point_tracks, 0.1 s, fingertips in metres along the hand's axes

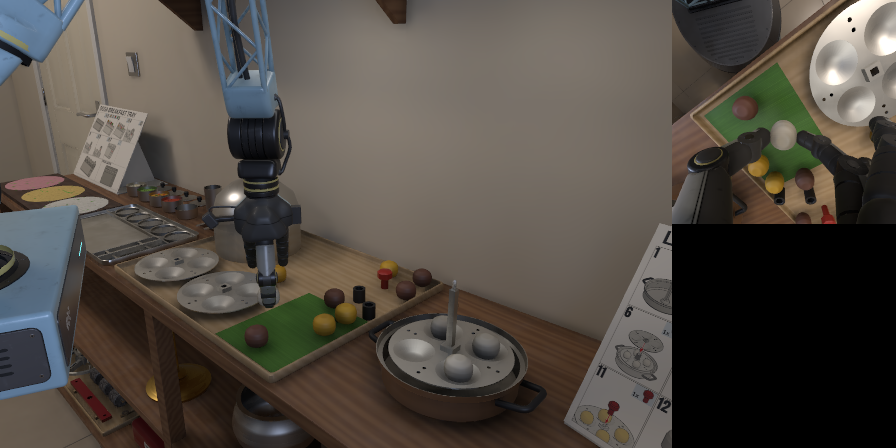R -122 115 949, 2 94 33, -13 -33 94, 33, tips 0 -30 176, 30 113 166, 0 26 178, -30 113 166. Camera 1328, -1 -94 -34
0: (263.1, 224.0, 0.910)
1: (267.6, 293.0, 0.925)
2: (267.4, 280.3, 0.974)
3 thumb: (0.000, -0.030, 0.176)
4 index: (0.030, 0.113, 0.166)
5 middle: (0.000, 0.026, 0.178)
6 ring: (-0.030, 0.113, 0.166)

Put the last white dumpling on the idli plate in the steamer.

0: (286.6, 217.7, 0.875)
1: (290.3, 287.6, 0.897)
2: (289.3, 278.3, 0.932)
3 thumb: (0.000, -0.025, 0.175)
4 index: (0.030, 0.105, 0.171)
5 middle: (0.000, 0.019, 0.176)
6 ring: (-0.030, 0.105, 0.171)
